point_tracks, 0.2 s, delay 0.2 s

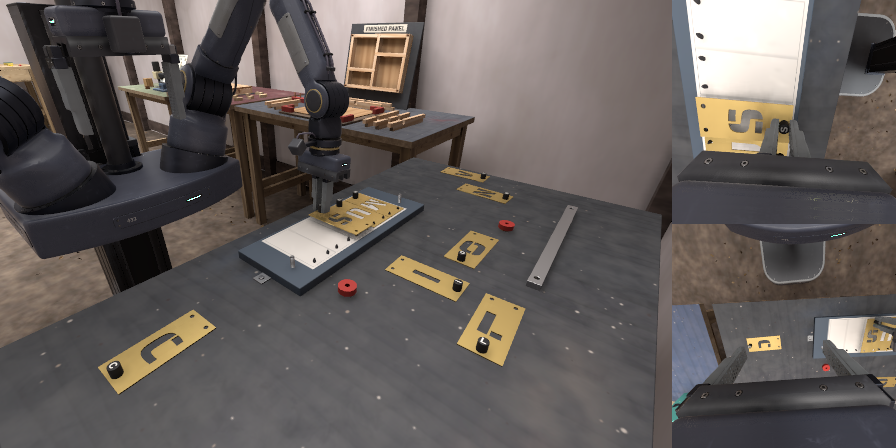R -267 -143 450, -1 88 48, 63 -37 68, 110. L -32 -41 758, -6 90 42, -76 -32 56, 14. Base. Camera 372, 0 -88 -48
0: (104.9, 8.9, 0.392)
1: (78.0, 123.9, 0.405)
2: (179.9, 108.6, 0.494)
10: (323.2, 151.6, 0.707)
11: (315.0, 202.6, 0.767)
12: (326.2, 206.9, 0.748)
base: (0.000, 0.000, 0.000)

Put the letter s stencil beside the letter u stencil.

0: (105.0, 9.0, 0.392)
1: (78.2, 124.0, 0.405)
2: (180.1, 108.6, 0.494)
10: (323.2, 155.3, 0.711)
11: (317.3, 206.7, 0.767)
12: (323.9, 209.3, 0.756)
